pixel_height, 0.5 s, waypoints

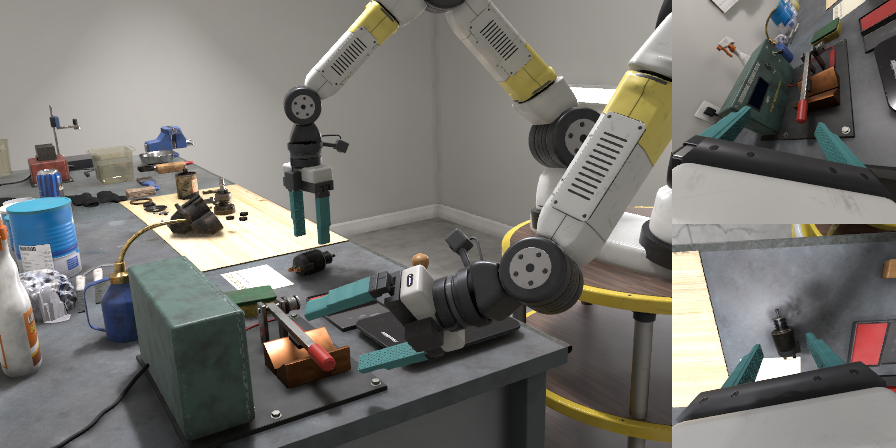R -74 385 1316, 0 100 0, 61 0 -79, 74. L -14 366 778, -85 39 36, 51 80 33, 110. Camera 470, -2 27 96, 100 6 0

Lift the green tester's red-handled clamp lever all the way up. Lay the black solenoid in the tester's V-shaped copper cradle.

R312255038 L305348080
